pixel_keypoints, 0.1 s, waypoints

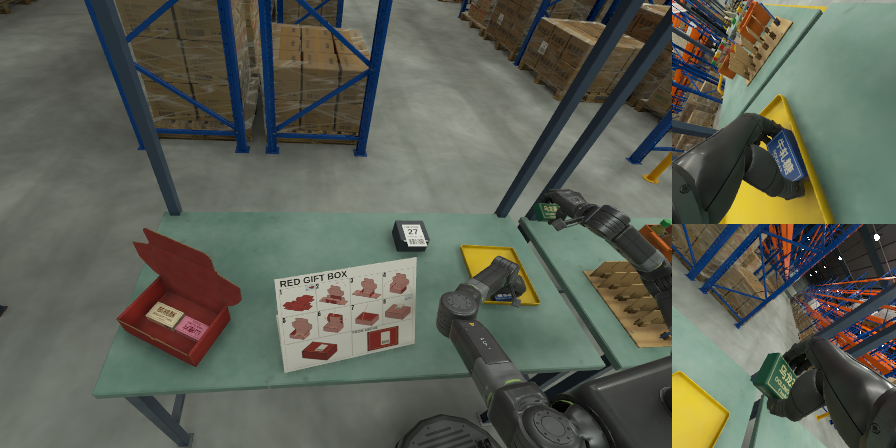R 682 -41 1065, 9 30 95, -13 -94 31, 51, tips 16 12 124, 21 78 126, 3 78 125, -12 78 122, -27 75 109. L 615 261 1219, -11 54 84, -99 0 -14, 82, tips 15 0 125, 21 -99 126, 4 -93 126, -13 -93 121, -28 -94 107. Base. Camera 1014, 9 -70 -71

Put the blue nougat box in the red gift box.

R731458500712492501707468498t500519497i500490499m500494499r500498499l500500500 L687578477656599480678597478t500486501i500505501m500506500r500502500l500500500 B500500500
